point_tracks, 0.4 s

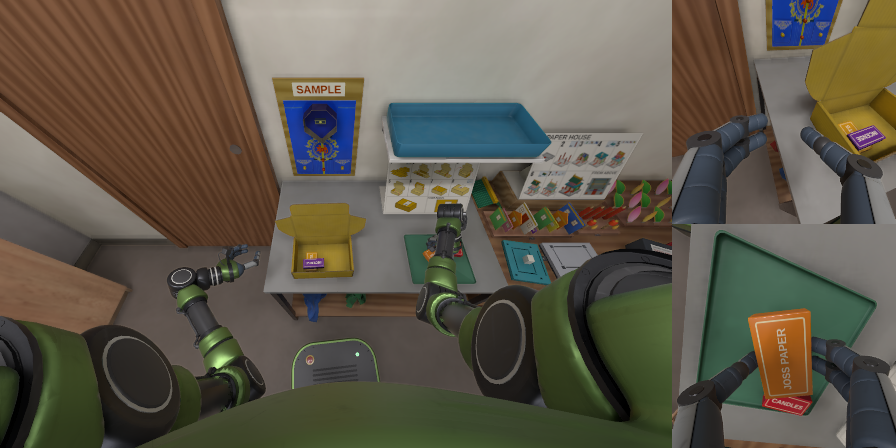R 427 123 949, 0 45 89, -43 -81 40, 50, tips 0 -33 145, 12 34 147, -12 34 147. L -324 105 850, 30 -42 86, 94 29 -19, 36, tips 0 27 145, 12 -26 146, -12 -26 147. Base. Head -6 57. Camera 1725, 0 -54 -84
0: (448.7, 241.3, 0.841)
1: (440.9, 259.2, 0.935)
2: (430.7, 244.9, 0.963)
3: (0.000, -0.033, 0.145)
4: (0.012, 0.034, 0.147)
5: (-0.012, 0.034, 0.147)
10: (227.1, 269.6, 0.746)
11: (256.1, 253.1, 0.844)
12: (243.3, 248.5, 0.855)
13: (0.000, 0.027, 0.145)
14: (0.012, -0.026, 0.146)
15: (-0.012, -0.026, 0.147)
base: (0.000, 0.000, 0.000)
head: (-0.100, 1.000)

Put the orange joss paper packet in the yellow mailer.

0: (433.4, 244.2, 0.805)
1: (424.3, 254.5, 0.915)
2: (415.1, 243.9, 0.925)
3: (0.000, -0.025, 0.143)
4: (0.012, 0.026, 0.146)
5: (-0.012, 0.026, 0.146)
10: (226.9, 269.8, 0.746)
11: (255.9, 253.3, 0.844)
12: (243.1, 248.7, 0.854)
15: (-0.012, -0.027, 0.147)
head: (-0.098, 1.000)
